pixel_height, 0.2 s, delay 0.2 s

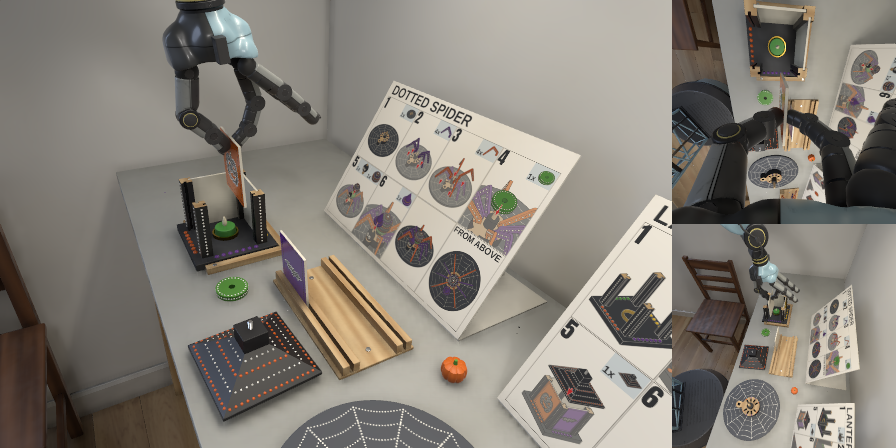R -151 240 639, 9 99 8, 87 -12 47, 0, tips 0 -11 175, 30 125 157, 0 10 176, -30 124 157. Base. Camera 479, 2 52 86, 100 -3 0

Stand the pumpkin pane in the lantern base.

R184124237500499503500t500515492i500500500m500483492r500501500 B500500500
